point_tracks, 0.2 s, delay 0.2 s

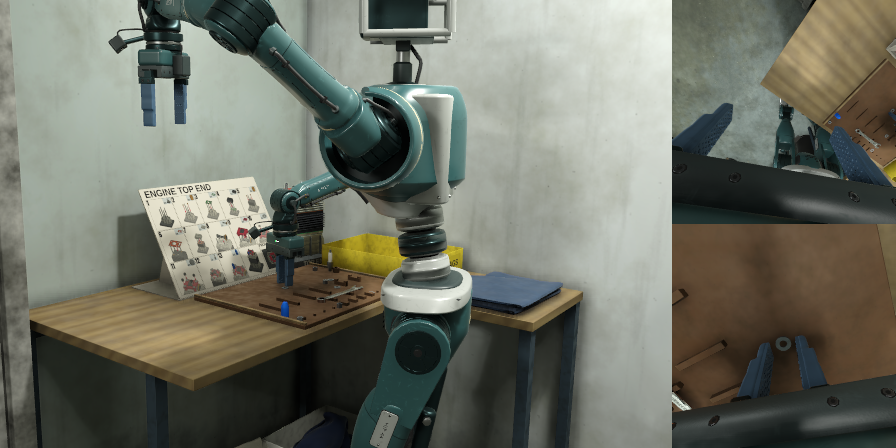R -134 146 1869, -1 98 18, -62 -15 77, 27. L -313 -193 1312, -1 98 18, 24 -17 96, 110. Base. Camera 1330, 2 -98 -18
0: (284.0, 234.0, 1.848)
1: (289.0, 280.9, 1.851)
2: (279.0, 277.1, 1.887)
10: (162.9, 50.6, 1.290)
11: (180.4, 116.7, 1.374)
12: (147.4, 118.8, 1.249)
base: (0.000, 0.000, 0.000)

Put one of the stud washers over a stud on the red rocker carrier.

0: (284.0, 240.0, 1.850)
1: (289.0, 286.8, 1.853)
2: (279.0, 283.0, 1.890)
